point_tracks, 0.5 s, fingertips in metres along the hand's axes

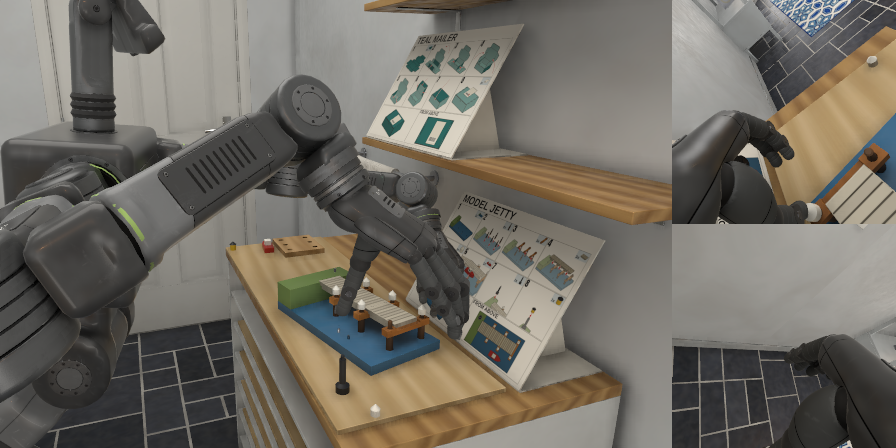R 65 92 563, 0 96 28, 97 7 -24, 96, tips 15 -12 123, 21 106 124, 4 106 125, -13 107 122, -28 104 102. L 181 152 1027, -1 96 28, -33 -27 90, 42, tips 15 -18 124, 24 -75 126, 6 -76 125, -10 -40 65, -21 -39 59. Base. Camera 1295, 0 -96 -27
0: (400.9, 199.1, 0.530)
1: (343.0, 304.5, 0.577)
2: (453.1, 316.6, 0.549)
3 thumb: (0.015, -0.012, 0.123)
4 index: (0.021, 0.106, 0.124)
5 middle: (0.004, 0.106, 0.125)
6 ring: (-0.013, 0.107, 0.122)
7 little: (-0.028, 0.104, 0.102)
10: (433.1, 242.8, 0.993)
11: (421.7, 296.0, 1.055)
12: (437.8, 309.0, 0.998)
13 thumb: (0.015, -0.018, 0.124)
14 index: (0.024, -0.075, 0.126)
15 middle: (0.006, -0.076, 0.125)
16 ring: (-0.010, -0.040, 0.065)
17 little: (-0.021, -0.039, 0.059)
base: (0.000, 0.000, 0.000)

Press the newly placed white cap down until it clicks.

0: (398.3, 197.8, 0.530)
1: (340.8, 303.4, 0.576)
2: (450.9, 315.3, 0.549)
10: (430.7, 254.6, 0.999)
11: (420.0, 306.9, 1.061)
12: (435.9, 320.3, 1.005)
14 index: (0.024, -0.076, 0.126)
16 ring: (-0.010, -0.040, 0.066)
